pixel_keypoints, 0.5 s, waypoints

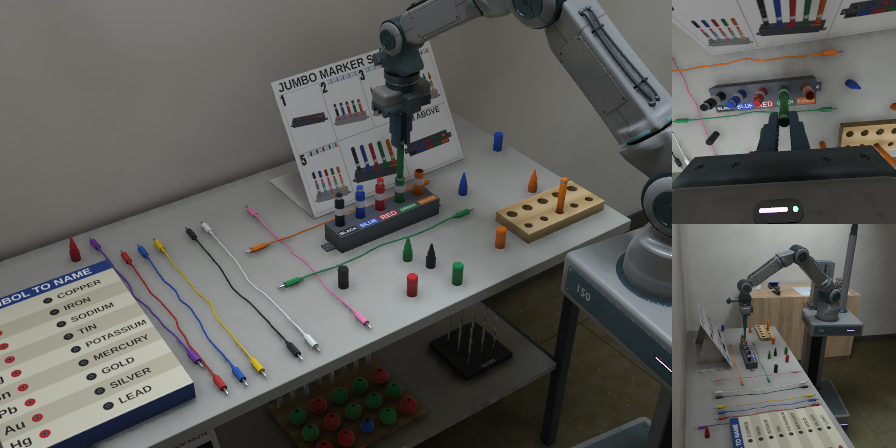R 131 -171 1742, 3 82 57, 85 -32 42, 13. Base. Camera 1055, -2 -82 -58

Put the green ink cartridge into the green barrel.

R563338523559417524567412520 B500500500
